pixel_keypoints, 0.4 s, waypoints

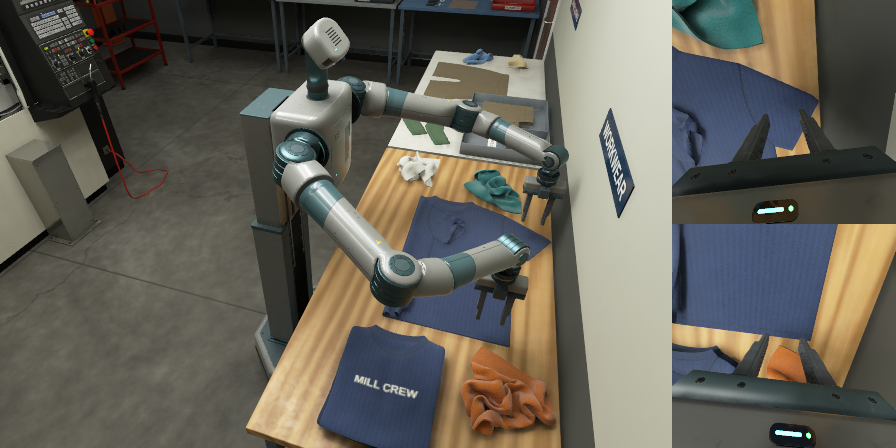R 446 268 1285, 2 78 63, 94 19 -27, 55. L 720 -17 1627, 2 77 63, 94 20 -26, 55. Base. Camera 1941, -2 -77 -63

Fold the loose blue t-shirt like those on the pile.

R669608509647644508671654510 L704463510703504511686499509 B501500500
